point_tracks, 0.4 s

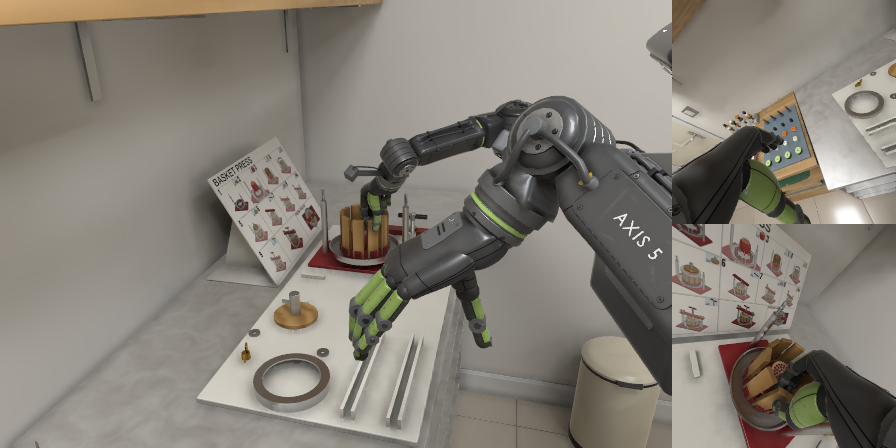R 88 1 1267, 3 91 42, -34 -38 86, 10, tips 15 34 124, 23 59 125, 7 60 125, -10 43 56, -22 42 51. L 86 111 525, 4 92 39, 100 0 -10, 96, tips 15 12 123, 21 -106 124, 4 -106 125, -13 -107 122, -28 -104 102. Base. Camera 626, -4 -92 -39
0: (371.8, 176.1, 1.217)
1: (374.2, 225.8, 1.254)
2: (369.3, 221.0, 1.280)
3: (0.015, 0.034, 0.124)
4: (0.023, 0.059, 0.125)
5: (0.007, 0.060, 0.125)
6: (-0.010, 0.043, 0.056)
7: (-0.022, 0.042, 0.051)
10: (424.7, 223.9, 0.478)
11: (481.2, 335.7, 0.519)
12: (363.3, 333.6, 0.531)
13: (0.015, 0.012, 0.123)
14: (0.021, -0.106, 0.124)
15: (0.004, -0.106, 0.125)
16: (-0.013, -0.107, 0.122)
17: (-0.028, -0.104, 0.102)
base: (0.000, 0.000, 0.000)

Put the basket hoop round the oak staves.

0: (371.9, 176.1, 1.217)
1: (374.7, 226.3, 1.252)
2: (368.8, 220.6, 1.282)
3: (0.015, 0.031, 0.124)
4: (0.023, 0.062, 0.125)
5: (0.007, 0.062, 0.125)
6: (-0.010, 0.041, 0.059)
7: (-0.021, 0.039, 0.055)
10: (424.8, 223.9, 0.478)
11: (481.3, 335.6, 0.519)
12: (363.4, 333.5, 0.531)
